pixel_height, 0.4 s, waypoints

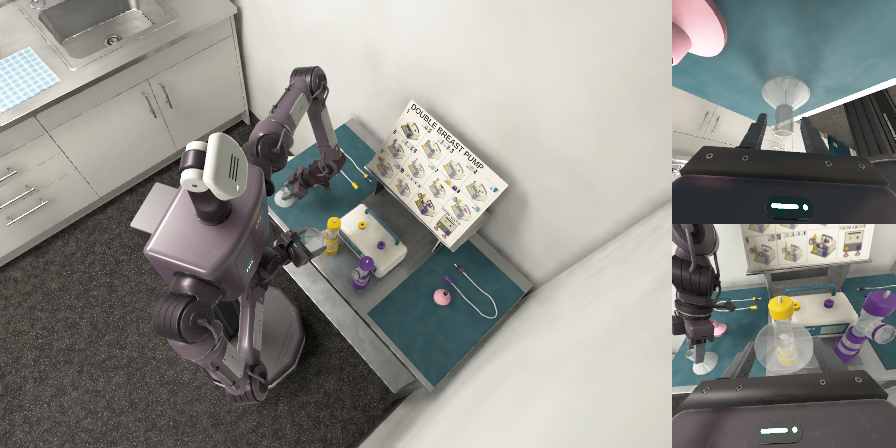R 24 1357 605, 65 50 57, 66 0 -75, 79. L -83 1495 863, -57 82 7, -12 0 -99, 48. Base. Camera 1553, 6 90 44, 100 -7 0

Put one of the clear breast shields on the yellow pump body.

R315238191500500500497 L285190059 B500500500
